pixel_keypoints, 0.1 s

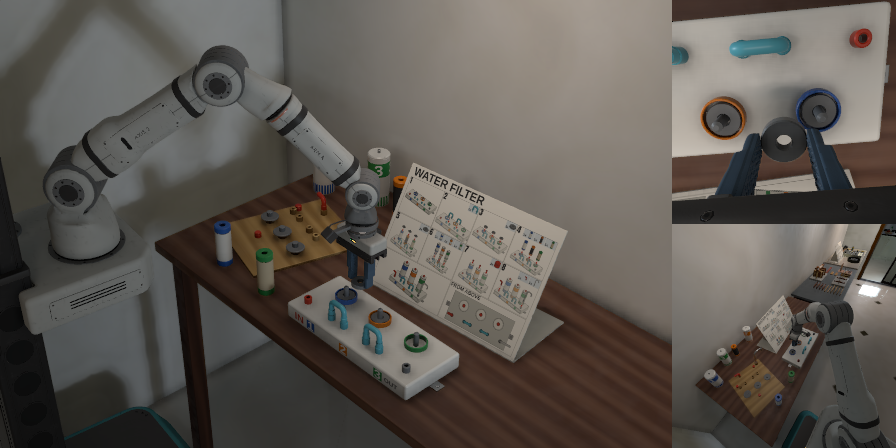R 53 117 2158, -1 84 54, -66 -41 63, 39. Base. Camera 1375, 0 -84 -54

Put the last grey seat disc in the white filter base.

R542523482548600484532585482 B500500500
